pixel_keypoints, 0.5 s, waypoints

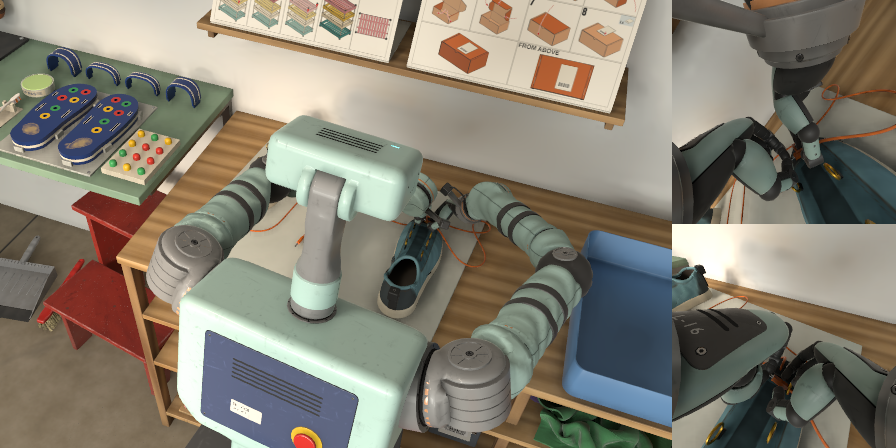R 210 3 1523, -68 57 47, 25 -42 87, 5, tips 14 27 91, 15 52 91, 6 37 62. L 194 -14 1523, -8 62 78, -42 69 -59, 0, tips 15 -32 90, 16 -43 92, 5 -38 53. Base. Camera 1123, 5 -72 -70

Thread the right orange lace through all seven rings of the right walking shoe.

R631455500590503502591498498t500503499i500494499m500500500 L594437500t501494497i501506496m500500500 B500500500
